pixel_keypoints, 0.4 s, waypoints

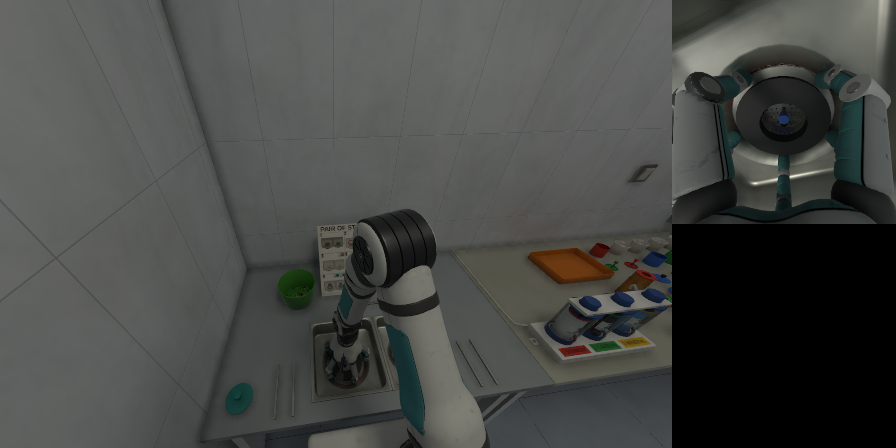R 33 487 798, 0 82 57, -39 -52 76, 119, tips 0 -68 147, 64 -21 147, 40 54 147, -40 54 147, -64 -21 147. Base. Camera 1648, 0 -82 -57

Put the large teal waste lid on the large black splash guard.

R509675498516730503501676493t500501500i500500500m500500500r500500500l500500500 B500500500
